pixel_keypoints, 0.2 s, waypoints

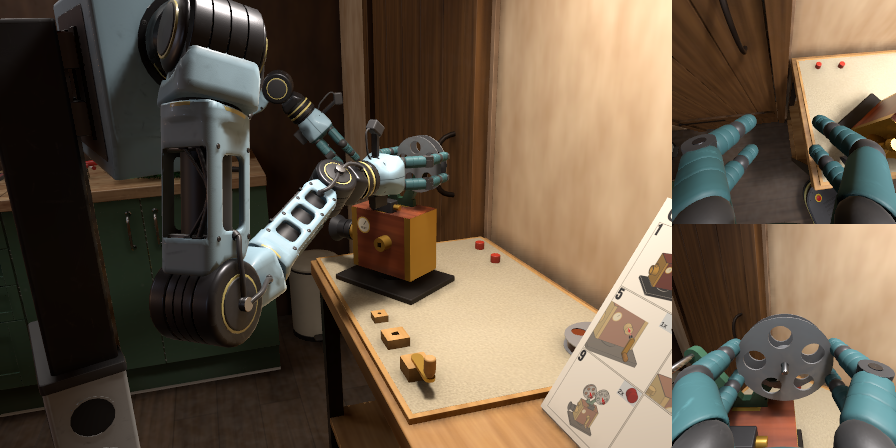R 144 -106 982, 70 -24 67, 71 18 -68, 86, tips 19 -50 131, 19 52 132, -19 52 132, -19 -51 132. L 24 -148 1263, 68 68 29, 11 29 -95, 57, tips 19 37 131, 19 -37 131, -19 -37 131, -19 37 131. Base. Camera 456, -5 -95 -31

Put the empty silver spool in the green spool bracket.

R535426499560405495601414504t500501500i500499500m500499500r500501500 L473345500512407497507396502t500500500m500500500r500500500 B500500500
